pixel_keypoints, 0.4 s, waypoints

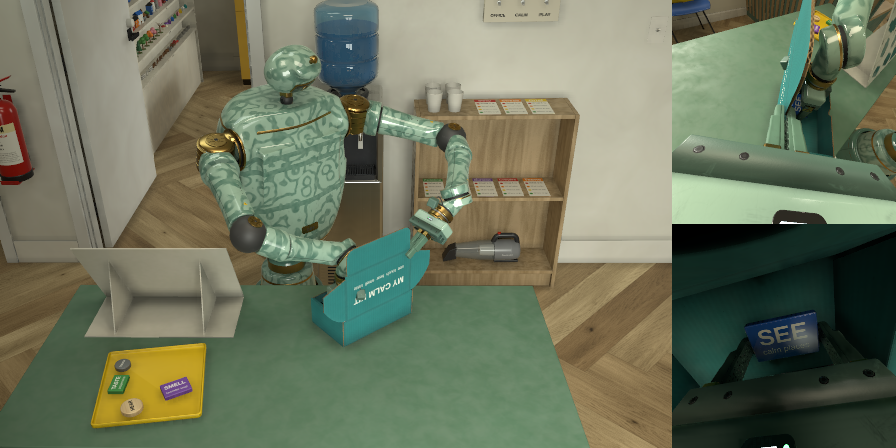R 34 267 1979, 3 88 48, -80 30 -51, 87. L 197 78 1907, -65 74 -15, -60 -38 70, 2. Base. Camera 2002, -3 -87 -49

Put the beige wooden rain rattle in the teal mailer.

R510580496528622497494646494 L599492500569540499573543502
